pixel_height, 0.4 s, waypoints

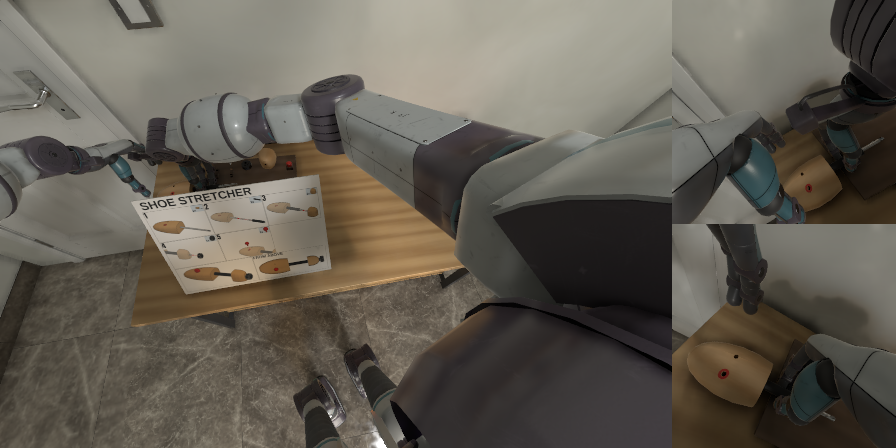R -440 715 507, 2 95 -32, -8 32 95, 11, tips 22 42 153, 29 73 154, 6 74 154. L -565 627 487, 20 98 2, 7 1 -100, 97, tips 21 1 154, 30 -116 155, 6 -117 155. Base. Camera 749, 0 89 46, 100 0 0

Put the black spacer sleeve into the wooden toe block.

R204186034500500500503t500499500i500502500m500502500 L148174123t500500500i500500500m500500500
